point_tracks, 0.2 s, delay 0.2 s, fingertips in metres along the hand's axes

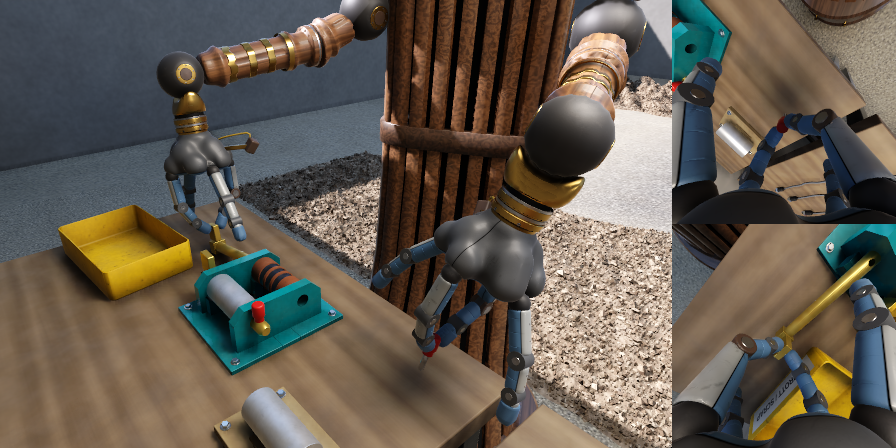R -246 -2 939, 12 94 31, -78 28 -55, 9, tips 0 -14 179, 119 0 176, 0 15 179, -124 0 174. L 128 143 596, -38 82 42, 75 0 66, 10, tips 0 14 177, 115 0 177, 0 -16 178, -116 0 177. Base. Camera 482, -1 -89 -45
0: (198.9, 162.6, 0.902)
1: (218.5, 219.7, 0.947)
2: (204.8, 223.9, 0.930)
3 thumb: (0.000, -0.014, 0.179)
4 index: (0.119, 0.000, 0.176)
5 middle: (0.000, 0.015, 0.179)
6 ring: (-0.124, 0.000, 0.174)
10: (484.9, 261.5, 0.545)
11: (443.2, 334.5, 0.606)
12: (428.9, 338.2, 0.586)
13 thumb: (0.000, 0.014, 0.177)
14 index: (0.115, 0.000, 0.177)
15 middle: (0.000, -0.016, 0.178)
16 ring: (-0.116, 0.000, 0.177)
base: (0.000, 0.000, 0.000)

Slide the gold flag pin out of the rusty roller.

0: (216.1, 142.2, 0.845)
1: (233.2, 204.3, 0.896)
2: (210.6, 208.8, 0.869)
3 thumb: (0.000, -0.025, 0.179)
4 index: (0.133, 0.000, 0.167)
5 middle: (0.000, 0.025, 0.179)
6 ring: (-0.136, 0.000, 0.166)
10: (485.2, 261.3, 0.545)
11: (441.2, 334.8, 0.603)
12: (431.5, 337.3, 0.589)
13 thumb: (0.000, -0.017, 0.154)
14 index: (0.115, 0.000, 0.178)
15 middle: (0.001, 0.031, 0.135)
